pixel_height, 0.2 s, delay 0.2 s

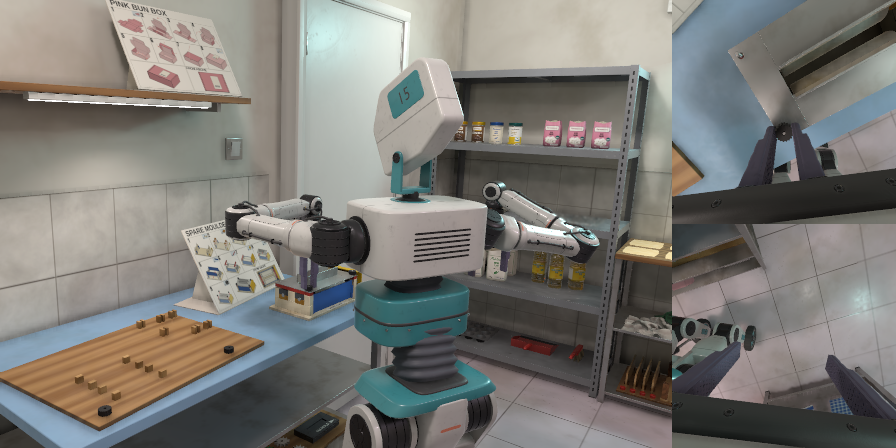R 508 463 1697, 0 100 0, 88 0 48, 128. L -73 520 1670, 0 100 0, 84 0 55, 24. Base. Camera 635, 1 19 98, 100 -3 0

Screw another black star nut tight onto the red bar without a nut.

R487269172 L308283116500604500489 B500500500
